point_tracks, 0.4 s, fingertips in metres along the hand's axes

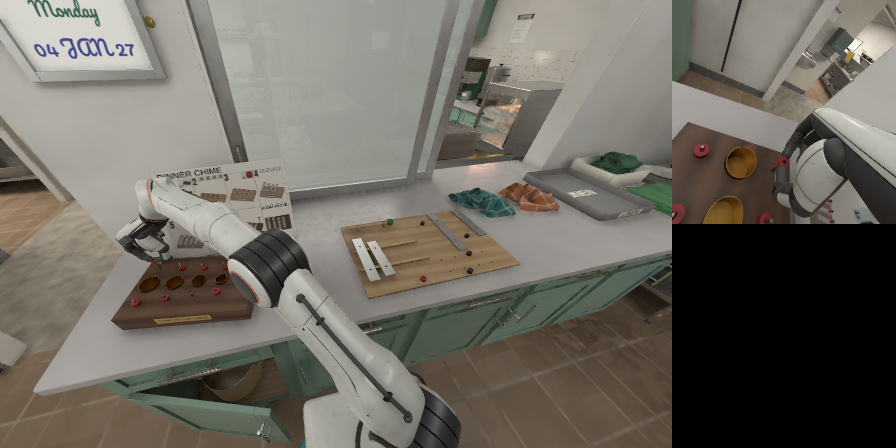R -582 120 724, -3 77 64, -98 -15 13, 5, tips 24 46 154, 26 82 156, 9 62 93, -14 59 83, -30 58 75. Base. Camera 1563, 0 -77 -64
0: (135.0, 232.8, 0.647)
1: (158.3, 260.9, 0.723)
2: (151.6, 259.6, 0.726)
3 thumb: (0.024, 0.046, 0.154)
4 index: (0.026, 0.082, 0.156)
5 middle: (0.009, 0.062, 0.093)
6 ring: (-0.014, 0.059, 0.083)
7 little: (-0.030, 0.058, 0.075)
base: (0.000, 0.000, 0.000)

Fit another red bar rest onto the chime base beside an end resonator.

0: (135.5, 232.6, 0.647)
1: (158.3, 260.7, 0.722)
2: (152.5, 259.5, 0.725)
3 thumb: (0.025, 0.049, 0.153)
4 index: (0.026, 0.079, 0.155)
6 ring: (-0.015, 0.059, 0.083)
